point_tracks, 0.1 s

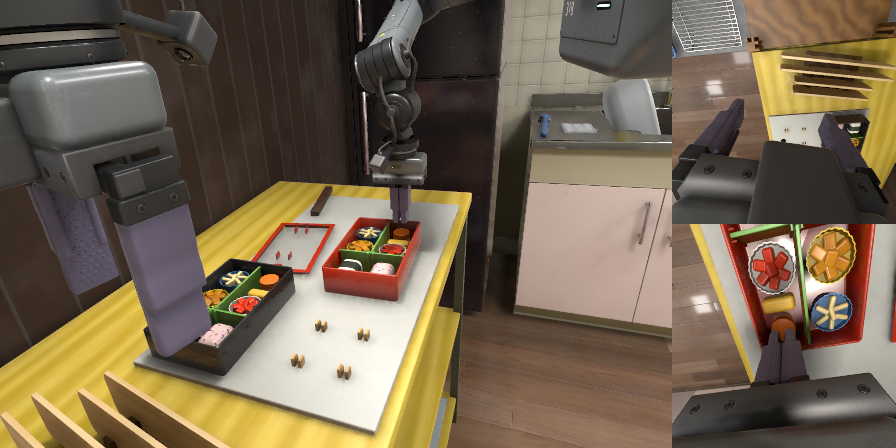R 129 -18 845, 9 91 42, -93 -7 35, 5. L -120 39 247, 8 91 41, -78 -20 59, 94. Base. Camera 1279, -8 -91 -41
0: (398.4, 155.4, 0.795)
1: (406.2, 214.4, 0.841)
2: (393.6, 213.6, 0.850)
10: (56.0, 73.2, 0.198)
11: (86.0, 265.2, 0.281)
12: (184.3, 323.6, 0.213)
base: (0.000, 0.000, 0.000)

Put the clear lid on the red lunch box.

0: (385.9, 154.9, 0.805)
1: (402.2, 213.8, 0.845)
2: (374.2, 212.0, 0.865)
10: (56.2, 74.0, 0.198)
11: (86.1, 265.5, 0.281)
12: (184.3, 323.9, 0.214)
